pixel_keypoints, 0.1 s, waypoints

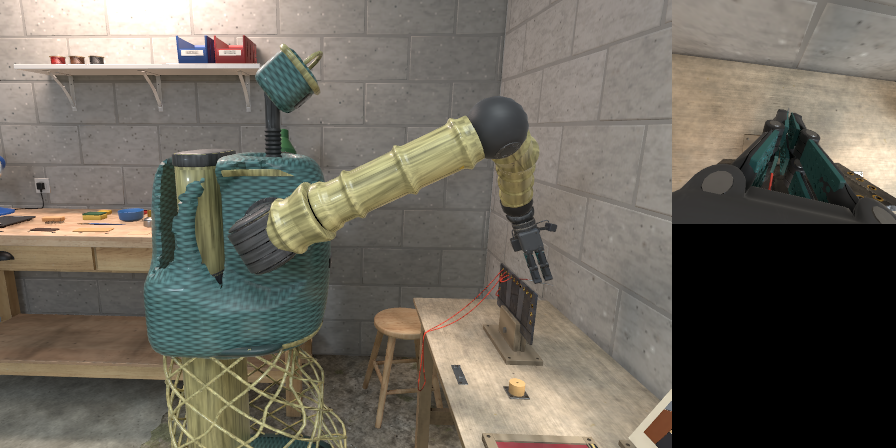R 600 150 1239, 36 93 10, -24 20 -95, 3. Base. Camera 1326, 0 -98 -22

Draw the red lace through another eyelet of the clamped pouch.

R708520504727577457725579469 B499500500
